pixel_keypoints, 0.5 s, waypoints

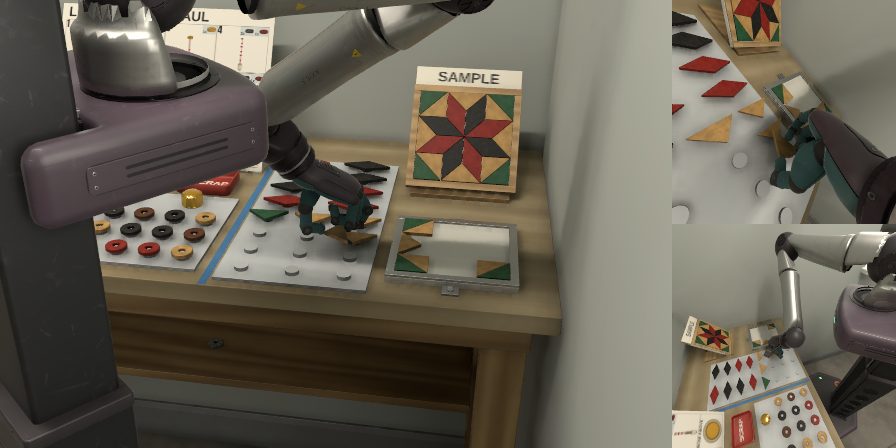R -1 16 1224, 1 88 47, 98 -10 15, 16, tips 17 24 107, 17 68 108, 6 43 69, -10 41 62, -21 39 56. Base. Camera 608, 0 -89 -46

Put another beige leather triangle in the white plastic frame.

R545416480535524488553532471t500501499i500497499m500500501r500500500l500500500 B500500500
